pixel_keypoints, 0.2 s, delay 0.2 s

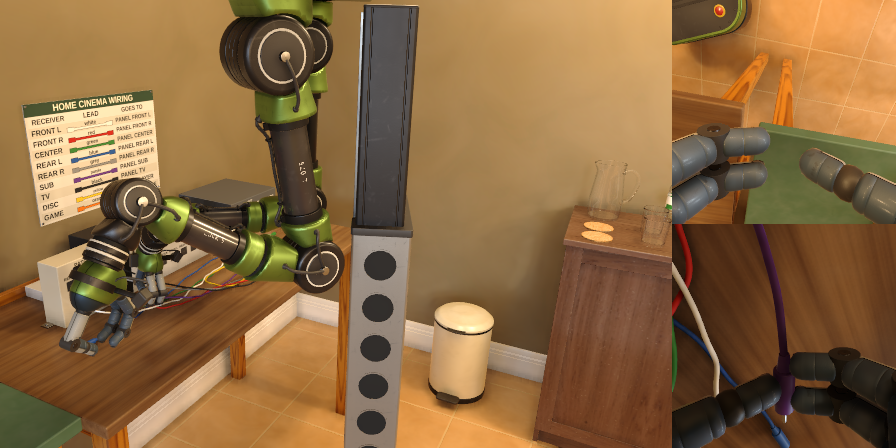R -463 197 1394, -7 98 20, 69 19 -70, 4, tips 0 -10 126, 12 12 130, -12 11 130. L -364 193 876, -14 91 39, -36 32 -88, 18, tips 0 18 129, 12 -17 131, -12 -17 131. Base. Camera 726, 3 -94 -33

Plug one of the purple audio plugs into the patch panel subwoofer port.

R301525491299592493298596494t500515490i500485491m500486491 L264584500256695498275674502t500500500i500500500m500500500 B500500500
